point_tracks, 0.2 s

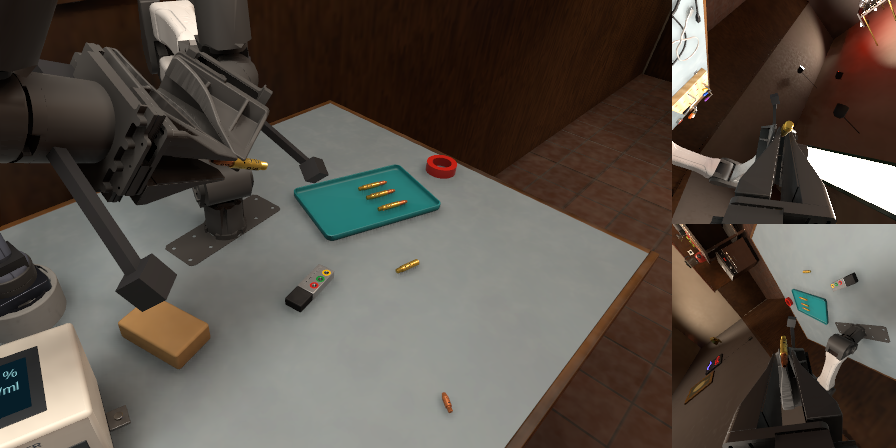R -98 -49 412, 52 -10 85, -57 69 43, 19. L -88 -59 443, -1 50 -87, 56 -72 -42, 9. Camera 527, 5 -78 -62
0: (78.1, 163.9, 0.310)
1: (227.8, 145.5, 0.404)
2: (205.3, 181.1, 0.421)
10: (256.8, 114.7, 0.547)
11: (244.3, 143.6, 0.437)
12: (229.0, 168.6, 0.449)

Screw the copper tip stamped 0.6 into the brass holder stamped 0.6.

0: (81.2, 154.7, 0.309)
1: (222.9, 140.0, 0.408)
2: (209.2, 184.1, 0.418)
10: (256.8, 114.7, 0.547)
11: (243.2, 145.7, 0.438)
12: (230.4, 166.7, 0.448)
